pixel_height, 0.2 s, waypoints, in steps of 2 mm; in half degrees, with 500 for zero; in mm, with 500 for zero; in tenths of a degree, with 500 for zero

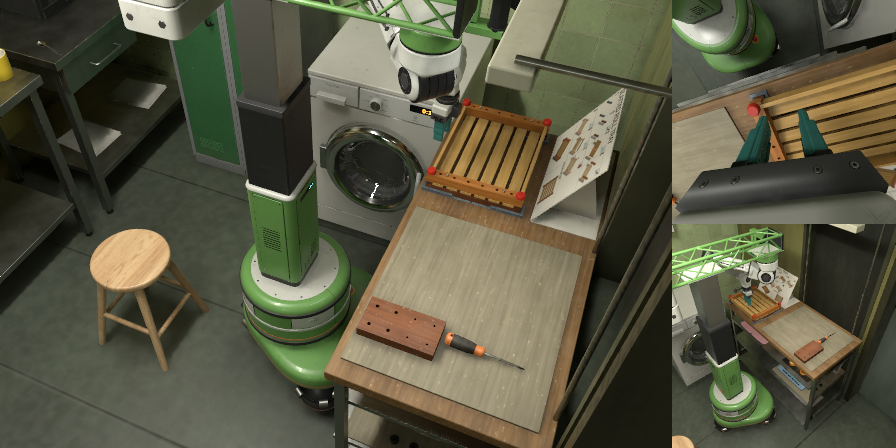R 311 1279 1562, 0 100 0, 51 0 86, 40. Base. Camera 2311, -1 73 68, 100 1 0

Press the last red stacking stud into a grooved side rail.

R441130516500500500500 B500500500
